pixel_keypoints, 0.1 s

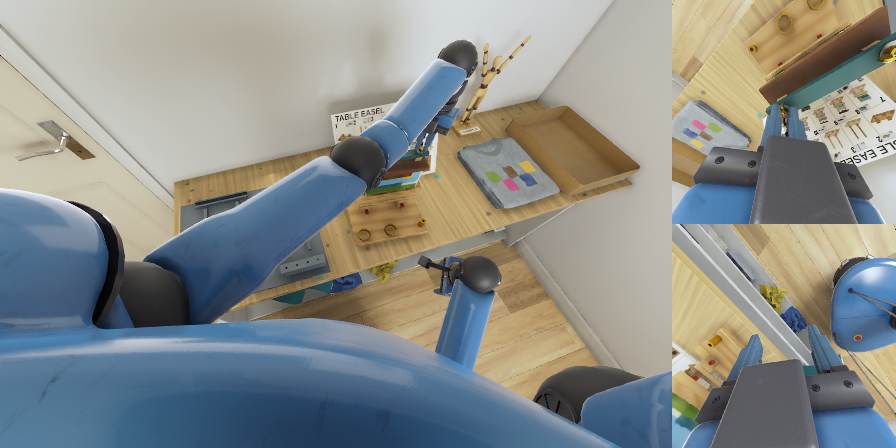R 309 160 715, 8 26 96, -22 95 -24, 66. L 247 -224 695, 0 48 88, -85 -47 25, 12. Base. Camera 1558, 0 -48 -88

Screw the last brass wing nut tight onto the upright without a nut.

R620577500 L600325501575376506595388495 B500500500
